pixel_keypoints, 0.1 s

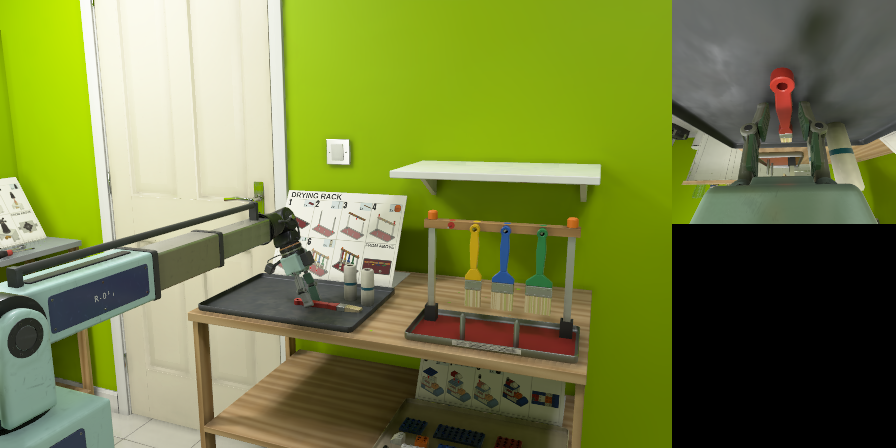R -67 206 1608, 38 92 1, 41 -18 89, 38. Base. Camera 1337, -2 -98 -19

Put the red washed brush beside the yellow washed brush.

R458550500473612508478608492 B500500500
